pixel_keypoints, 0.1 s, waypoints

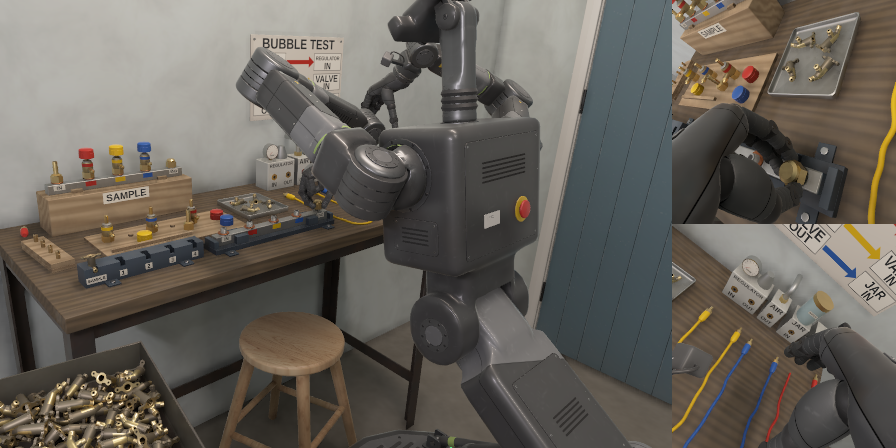R 111 -264 1439, -6 94 34, -69 -29 67, 96, tips 15 -12 123, 21 106 124, 4 106 125, -13 107 122, -28 104 102. L -45 -52 1355, -6 94 34, 100 7 -1, 14, tips 15 -31 124, 24 -62 125, 6 -58 125, -10 -43 56, -22 -42 51. Base. Camera 479, 6 -94 -35

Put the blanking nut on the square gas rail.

R545279500558354500525343500 L483397501485469499477467502t502486496i499507498m500505498r500500500l501500500 B500500500
